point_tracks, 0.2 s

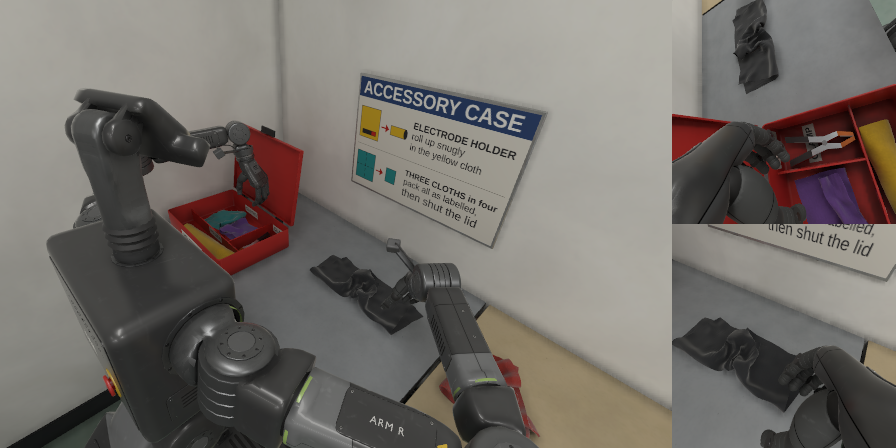R 136 181 797, -49 61 62, 57 -31 76, 54, tips 15 13 125, 21 81 125, 4 83 125, -13 83 122, -27 85 110. L -306 -92 1126, -39 65 65, -82 -56 7, 49, tips 15 -15 124, 21 -79 125, 4 -79 125, -13 -80 122, -28 -82 110. Base. Camera 1559, 5 -83 -55
0: (422.7, 271.4, 0.722)
1: (383.5, 304.5, 0.768)
2: (396.8, 289.8, 0.825)
3: (0.015, 0.013, 0.125)
4: (0.021, 0.081, 0.125)
5: (0.004, 0.083, 0.125)
6: (-0.013, 0.083, 0.122)
7: (-0.027, 0.085, 0.110)
10: (254.8, 170.0, 1.048)
11: (238.7, 190.8, 1.128)
12: (254.8, 202.0, 1.123)
13: (0.015, -0.015, 0.124)
14: (0.021, -0.079, 0.125)
15: (0.004, -0.079, 0.125)
16: (-0.013, -0.080, 0.122)
17: (-0.028, -0.082, 0.110)
base: (0.000, 0.000, 0.000)

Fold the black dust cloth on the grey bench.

0: (423.3, 272.1, 0.725)
1: (385.2, 305.3, 0.773)
2: (398.1, 290.8, 0.827)
3: (0.015, 0.013, 0.124)
4: (0.021, 0.080, 0.125)
5: (0.004, 0.081, 0.125)
6: (-0.013, 0.081, 0.122)
7: (-0.027, 0.084, 0.109)
10: (259.7, 170.5, 1.035)
11: (243.3, 194.1, 1.110)
12: (261.2, 203.5, 1.108)
13: (0.015, -0.014, 0.124)
